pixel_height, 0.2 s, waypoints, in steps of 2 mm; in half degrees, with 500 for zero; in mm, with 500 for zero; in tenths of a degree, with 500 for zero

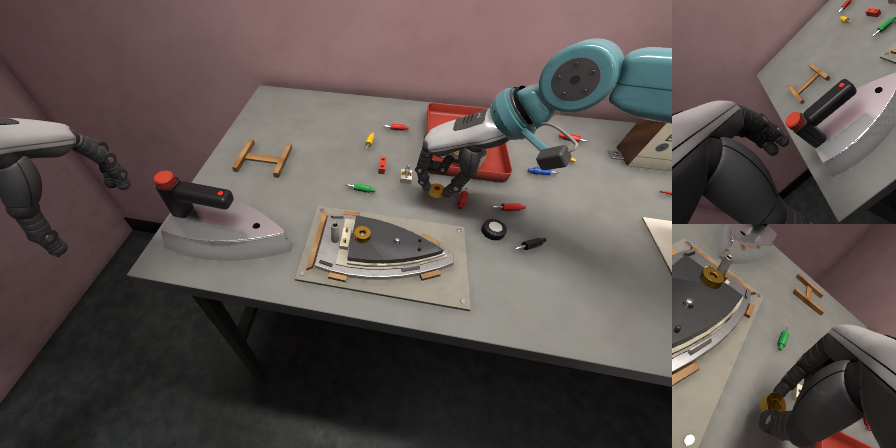R 163 358 371, 0 100 0, -90 0 43, 8, tips 15 30 124, 15 62 125, 6 44 69. L -279 264 238, 0 100 0, -19 0 -98, 84, tips 15 3 124, 24 -96 125, 7 -97 125. Base. Camera 1202, 0 77 63, 100 0 0

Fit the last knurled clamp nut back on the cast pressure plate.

R435183430500453500492t502515495i503485495m500500497 L086208469500500500501t500501500i500500500m500500500 B500500500
